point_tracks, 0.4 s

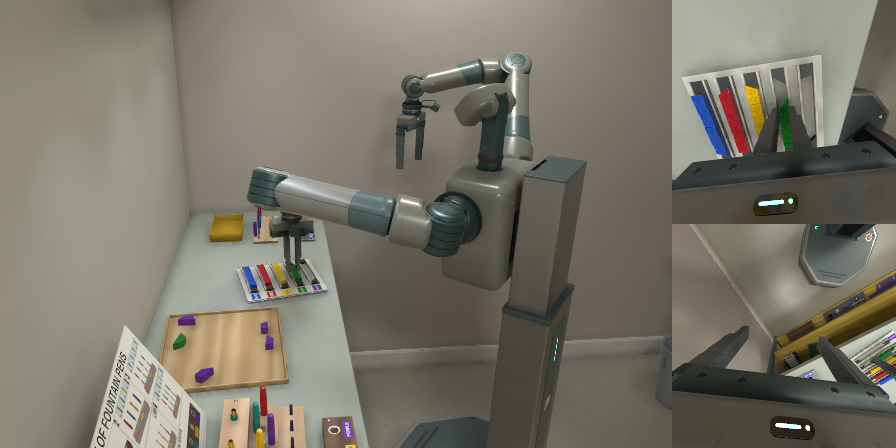R 258 -222 2093, 0 93 37, -56 31 -77, 128. L -138 137 1913, 0 93 38, 95 -11 28, 19. Base. Camera 886, 0 -93 -38
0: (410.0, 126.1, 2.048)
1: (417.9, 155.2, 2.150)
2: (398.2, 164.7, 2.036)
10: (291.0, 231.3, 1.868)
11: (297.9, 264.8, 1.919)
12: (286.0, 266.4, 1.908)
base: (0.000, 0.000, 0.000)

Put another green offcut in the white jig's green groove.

0: (409.9, 126.1, 2.048)
1: (417.7, 155.2, 2.150)
2: (398.0, 164.8, 2.036)
10: (291.0, 232.1, 1.867)
11: (294.9, 266.0, 1.916)
12: (288.8, 266.8, 1.910)
